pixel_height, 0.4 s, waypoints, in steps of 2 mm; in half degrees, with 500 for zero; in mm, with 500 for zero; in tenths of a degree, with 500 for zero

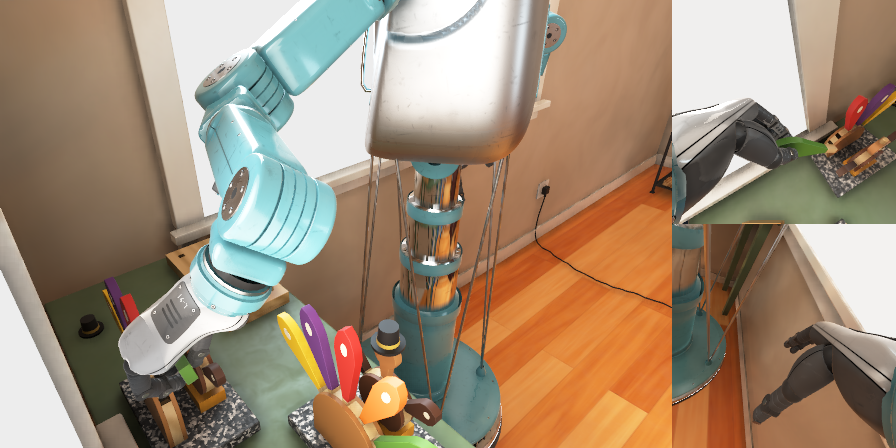R 296 644 1246, 0 100 0, -100 0 5, 96, tips 15 -12 123, 21 106 124, 4 106 125. L -161 353 337, -10 91 40, 81 -16 57, 7, tips 15 -36 124, 21 -58 125, 4 -58 126. Base. Camera 1336, -1 50 86, 100 2 0

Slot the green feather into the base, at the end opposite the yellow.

R441197346 L184405465496491522493t501488496i500508497m500505498
